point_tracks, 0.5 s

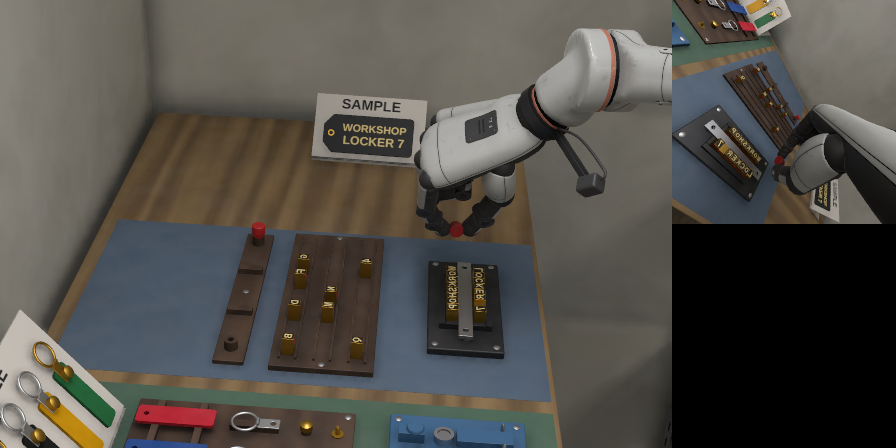R 148 0 1385, -1 58 82, -100 -2 1, 3, tips 21 49 176, 23 82 177, 9 64 89, -14 60 80, -31 59 72. Base. Camera 799, 3 -86 -51
0: (464.4, 162.7, 1.287)
1: (463.9, 223.2, 1.385)
2: (445.5, 222.8, 1.385)
3: (0.021, 0.049, 0.176)
4: (0.023, 0.082, 0.177)
5: (0.009, 0.064, 0.089)
6: (-0.014, 0.060, 0.080)
7: (-0.031, 0.059, 0.072)
base: (0.000, 0.000, 0.000)

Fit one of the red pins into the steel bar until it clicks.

0: (403.2, 149.8, 1.290)
1: (409.9, 237.0, 1.354)
2: (393.4, 237.0, 1.355)
3: (0.023, 0.063, 0.171)
4: (0.025, 0.069, 0.172)
6: (-0.014, 0.061, 0.080)
